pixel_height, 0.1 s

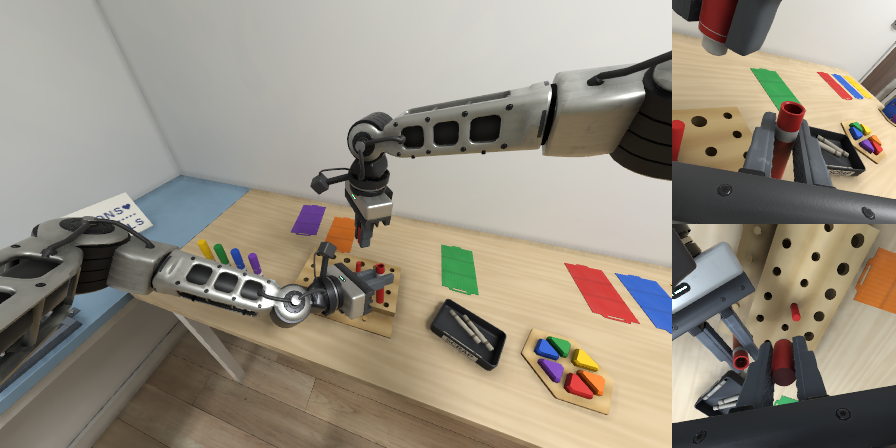R 56 327 344, 0 100 0, -29 0 96, 18. L 102 394 294, 86 22 46, 51 -27 -82, 17. Base. Head 5 40. Camera 515, 0 65 76, 100 0 0

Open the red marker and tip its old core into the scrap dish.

R379244160500495500482 L404285117484507495483 B500500500
